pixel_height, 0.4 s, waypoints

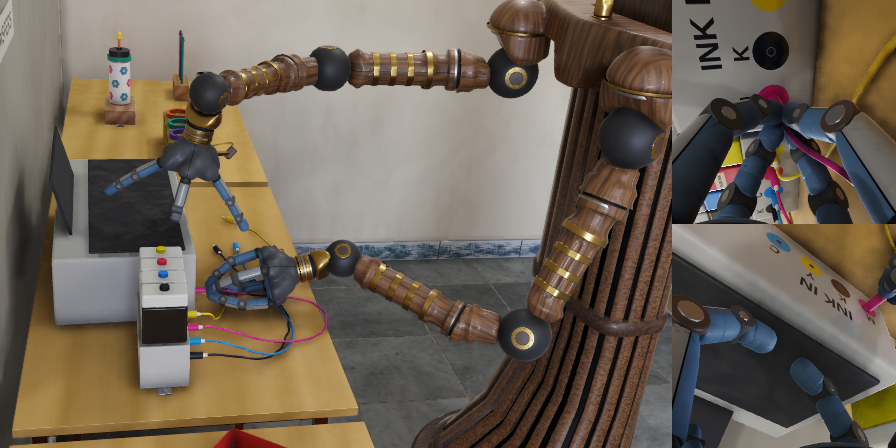R -275 782 1720, -23 97 -1, 5 0 -100, 25, tips 0 -23 163, 146 0 158, 0 23 163, -146 0 158. L -178 912 1640, -95 24 -22, 0 69 73, 0, tips 0 9 179, 12 -1 179, -1 -11 179, -9 0 180. Base. Camera 959, 4 41 91, 100 -9 0

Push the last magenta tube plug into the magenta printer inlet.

R175214177500500500501t500500500i500500500m500500500r499500499 L218290044500499499499t500488493i482501489m501519488r520500487 B500500500
